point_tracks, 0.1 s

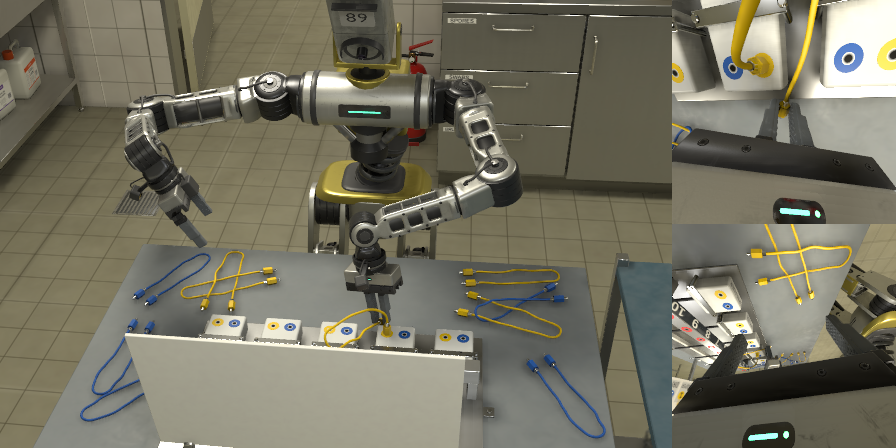R -286 3 1834, 50 70 50, -3 -57 82, 110. L 95 198 1812, 18 90 40, -87 -4 48, 15. Base. Camera 1240, -4 -82 -57
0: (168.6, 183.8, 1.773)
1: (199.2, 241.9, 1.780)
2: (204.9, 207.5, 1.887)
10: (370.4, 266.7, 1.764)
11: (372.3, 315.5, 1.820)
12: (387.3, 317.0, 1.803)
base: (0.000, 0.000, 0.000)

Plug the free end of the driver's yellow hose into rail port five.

0: (168.7, 183.6, 1.773)
1: (199.2, 241.6, 1.780)
2: (205.0, 207.3, 1.887)
10: (379.3, 250.8, 1.745)
11: (379.1, 300.7, 1.800)
12: (387.7, 302.5, 1.790)
